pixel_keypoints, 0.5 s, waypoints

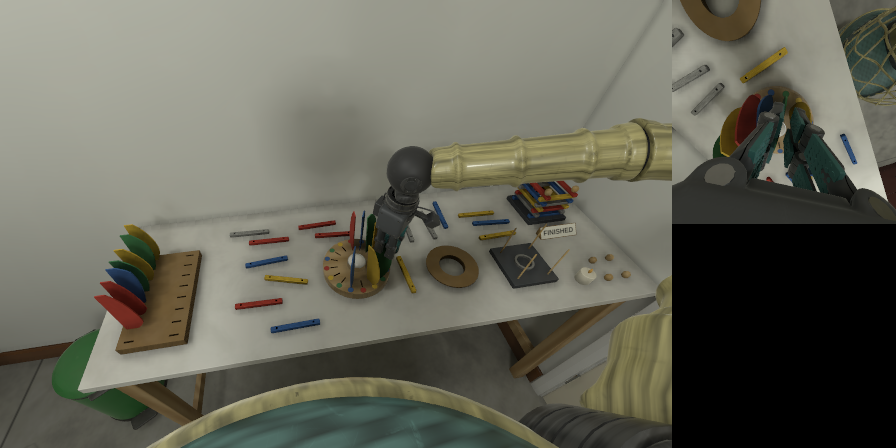R 121 53 730, -6 65 76, -58 59 -55, 12. Base. Camera 730, 0 -69 -73

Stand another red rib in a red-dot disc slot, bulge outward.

R561467471554515475547527474 B500500499
